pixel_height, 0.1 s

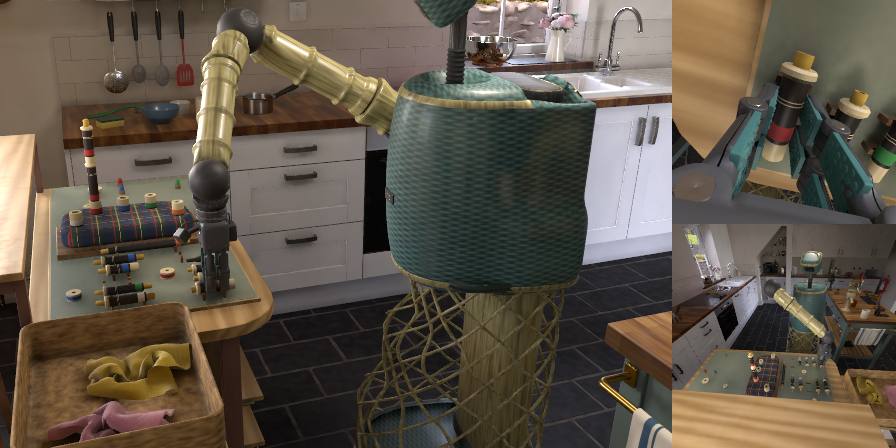R -255 694 1428, 1 100 1, -34 0 94, 22. Base. Camera 741, 0 36 93, 100 -1 0

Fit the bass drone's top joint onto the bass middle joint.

R215280047500500500478 B500500500
